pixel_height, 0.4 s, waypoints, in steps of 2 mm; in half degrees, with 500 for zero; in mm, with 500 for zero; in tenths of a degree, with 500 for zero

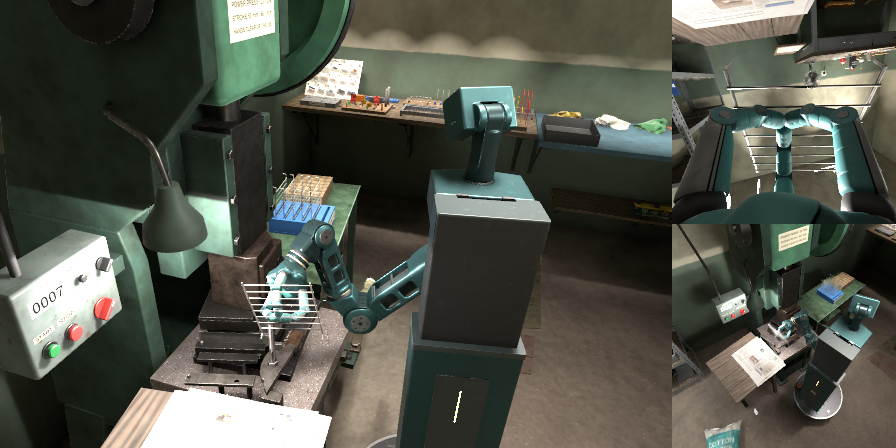R -107 682 825, -10 25 -96, 77 -59 -23, 1, tips 0 -7 137, 7 4 136, -9 5 136. Base. Camera 1754, 1 47 88, 100 -3 0

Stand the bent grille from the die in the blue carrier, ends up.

R315300546462501480499t500503498i496498497m505497497 B500500500
